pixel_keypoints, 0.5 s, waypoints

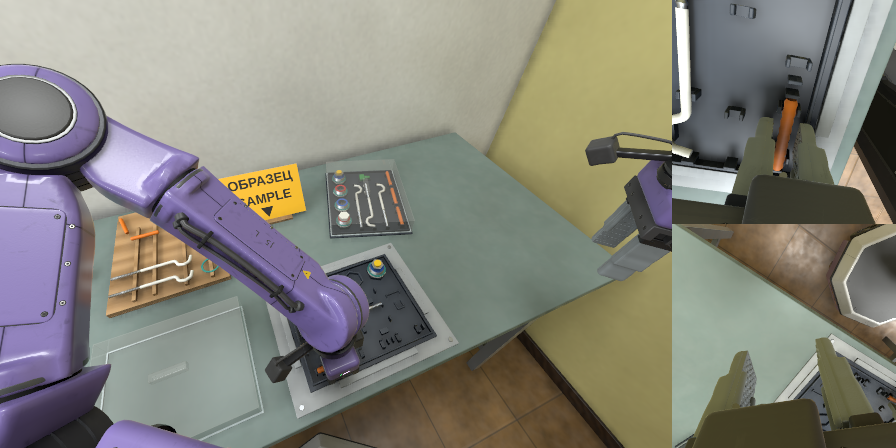R 377 40 399, 0 67 74, -41 68 -61, 50. L -5 249 523, 0 67 74, 37 69 -62, 19. Base. Camera 1434, 0 -67 -74

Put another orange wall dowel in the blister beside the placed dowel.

R849442500 L492640455 B500500500
